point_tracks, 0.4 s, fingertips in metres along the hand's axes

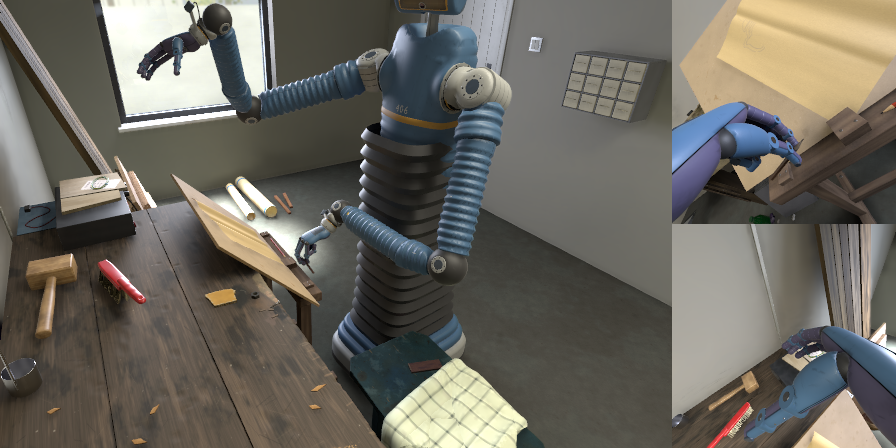R -510 -439 1257, -30 90 -32, -89 -15 42, 116, tips 15 -27 139, 23 111 142, 6 111 142, -11 112 137. L -116 139 1659, -23 88 41, 81 -6 58, 4, tips 14 -32 144, 24 -51 142, 6 -51 143, -9 -35 57. Camera 1569, 1 -88 -48
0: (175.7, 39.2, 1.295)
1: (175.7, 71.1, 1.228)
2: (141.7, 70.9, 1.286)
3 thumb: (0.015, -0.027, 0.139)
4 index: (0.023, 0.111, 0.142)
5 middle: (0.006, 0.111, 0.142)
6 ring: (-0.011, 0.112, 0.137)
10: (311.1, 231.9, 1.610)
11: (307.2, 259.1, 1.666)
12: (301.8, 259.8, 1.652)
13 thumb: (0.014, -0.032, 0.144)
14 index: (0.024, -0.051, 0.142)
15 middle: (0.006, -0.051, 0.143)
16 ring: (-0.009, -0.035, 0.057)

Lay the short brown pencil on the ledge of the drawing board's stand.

0: (175.8, 39.0, 1.295)
1: (175.7, 71.0, 1.228)
2: (141.7, 70.8, 1.286)
10: (305.2, 235.6, 1.631)
11: (300.9, 261.5, 1.692)
12: (296.4, 262.0, 1.681)
13 thumb: (0.016, -0.040, 0.143)
14 index: (0.023, -0.046, 0.140)
15 middle: (0.006, -0.046, 0.140)
16 ring: (-0.009, -0.035, 0.058)
